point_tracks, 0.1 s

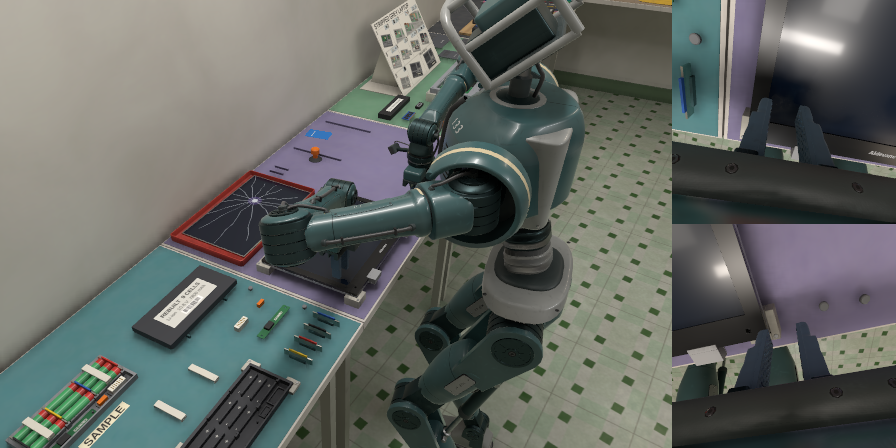R 219 -63 1543, 1 80 60, 47 -53 70, 26. L 10 104 1321, 1 80 60, 47 -53 70, 26. Base. Camera 937, -1 -80 -60
0: (418.8, 161.8, 1.471)
1: (412.1, 204.1, 1.527)
2: (418.4, 195.6, 1.559)
10: (339.0, 226.5, 1.249)
11: (344.0, 261.7, 1.337)
12: (334.8, 273.2, 1.305)
base: (0.000, 0.000, 0.000)

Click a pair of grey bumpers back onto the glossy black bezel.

0: (426.3, 153.8, 1.510)
1: (419.7, 195.1, 1.567)
2: (425.7, 186.8, 1.599)
10: (316.4, 228.5, 1.248)
11: (322.7, 263.6, 1.336)
12: (313.0, 275.2, 1.304)
